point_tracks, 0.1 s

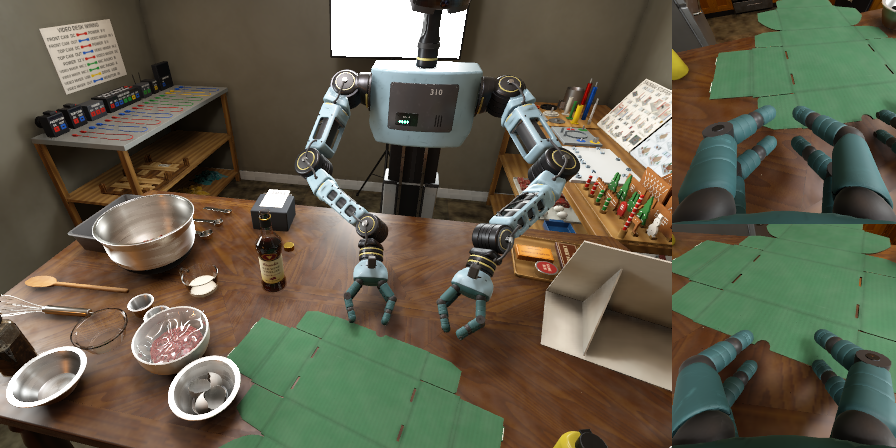R 77 218 852, -7 93 -36, -100 -5 6, 60, tips 19 -38 131, 19 38 131, -19 39 131, -19 -38 131. L 250 221 770, -46 86 -22, -82 -32 48, 16, tips 18 16 131, 19 -16 131, -19 -16 131, -19 16 131. Base. Camera 1581, -1 -83 -56
0: (369.7, 266.3, 0.895)
1: (385.0, 317.4, 0.850)
2: (350.9, 315.1, 0.855)
3: (0.019, -0.038, 0.131)
4: (0.019, 0.038, 0.131)
5: (-0.019, 0.039, 0.131)
6: (-0.019, -0.038, 0.131)
10: (474.8, 277.1, 0.796)
11: (445.1, 323.8, 0.779)
12: (461.4, 331.5, 0.762)
13: (0.018, 0.016, 0.131)
14: (0.019, -0.016, 0.131)
15: (-0.019, -0.016, 0.131)
16: (-0.019, 0.016, 0.131)
base: (0.000, 0.000, 0.000)

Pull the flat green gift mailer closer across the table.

0: (371.2, 265.1, 0.904)
1: (386.8, 315.5, 0.859)
2: (352.9, 313.5, 0.865)
5: (-0.019, 0.034, 0.130)
6: (-0.019, -0.039, 0.131)
10: (475.8, 279.2, 0.792)
11: (446.0, 326.1, 0.773)
12: (462.6, 334.0, 0.756)
13: (0.019, 0.016, 0.131)
